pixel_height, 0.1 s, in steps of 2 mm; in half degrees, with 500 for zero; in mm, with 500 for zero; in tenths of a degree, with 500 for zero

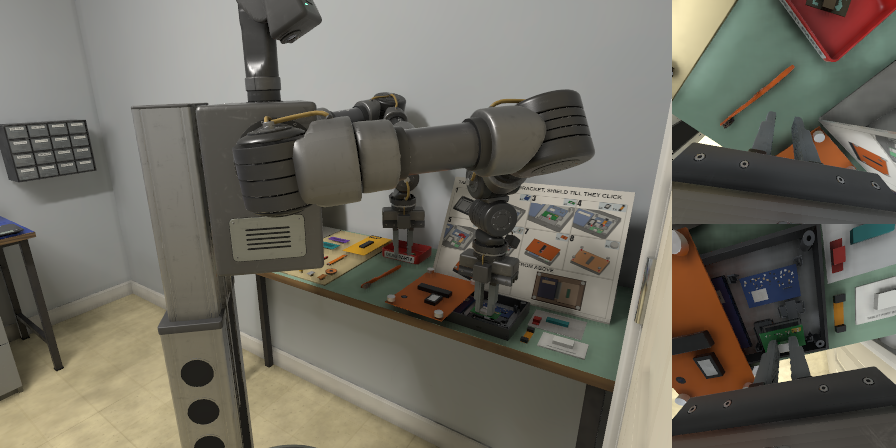R 308 452 798, 0 100 0, 77 0 -64, 15. L 170 417 1065, 0 100 0, 100 0 -8, 24. Base. Camera 1299, -1 30 95, 100 4 0

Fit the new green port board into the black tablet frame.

R484309420500500500485 L402249441 B500500500
